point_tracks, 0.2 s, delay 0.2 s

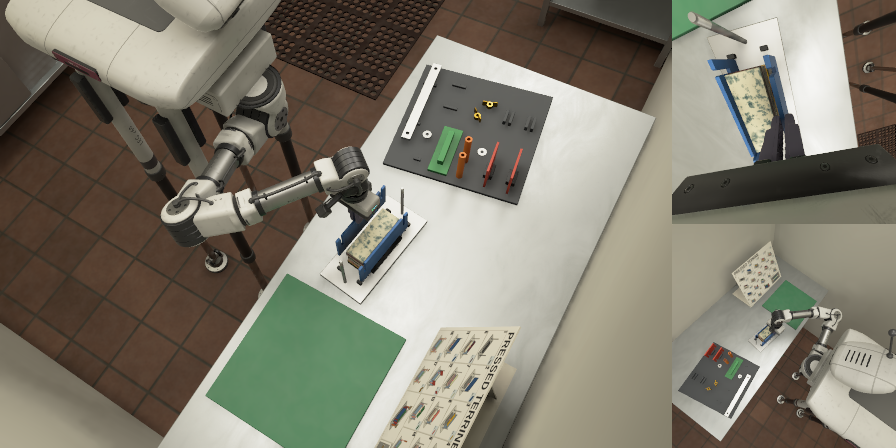R 50 -18 1443, 9 45 89, -78 -53 34, 5. Base. Camera 1416, -9 -44 -89
0: (352.7, 190.5, 1.336)
1: (360.0, 218.3, 1.438)
2: (351.7, 212.7, 1.447)
base: (0.000, 0.000, 0.000)

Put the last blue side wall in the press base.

0: (351.0, 197.4, 1.340)
1: (357.7, 224.2, 1.443)
2: (351.1, 219.8, 1.450)
